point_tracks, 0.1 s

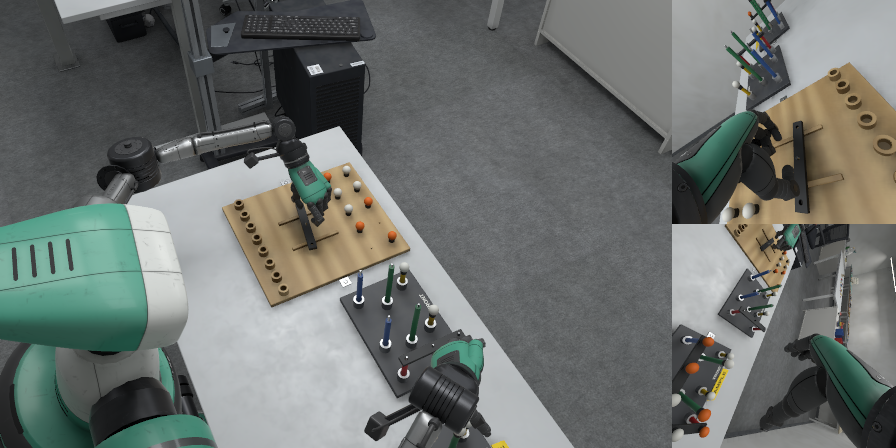R 200 248 936, 53 56 63, -15 -68 72, 96, tips 15 -12 123, 21 106 124, 4 106 125, -13 107 122, -28 104 102. L -67 -19 1509, -1 63 78, -61 -62 50, 25, tips 16 -19 106, 17 -74 108, 7 -43 74, -10 -40 66, -22 -39 59. Base. Camera 1211, 1 -63 -78
0: (435.4, 356.4, 0.860)
1: (482.9, 427.1, 0.894)
2: (459.3, 358.5, 0.978)
3: (0.015, -0.012, 0.123)
4: (0.021, 0.106, 0.124)
5: (0.004, 0.106, 0.125)
6: (-0.013, 0.107, 0.122)
7: (-0.028, 0.104, 0.102)
10: (305.3, 180.6, 1.416)
11: (301.2, 209.2, 1.521)
12: (312.2, 220.8, 1.498)
13: (0.016, -0.019, 0.106)
14: (0.017, -0.074, 0.108)
15: (0.007, -0.043, 0.074)
16: (-0.010, -0.040, 0.066)
17: (-0.022, -0.039, 0.059)
base: (0.000, 0.000, 0.000)

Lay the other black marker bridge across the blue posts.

0: (435.6, 356.5, 0.860)
1: (483.1, 427.2, 0.894)
2: (459.4, 358.6, 0.978)
10: (305.3, 180.6, 1.416)
11: (298.8, 206.7, 1.526)
12: (314.7, 223.5, 1.494)
13: (0.017, -0.005, 0.121)
14: (0.019, -0.093, 0.124)
15: (0.005, -0.057, 0.107)
16: (-0.010, -0.041, 0.065)
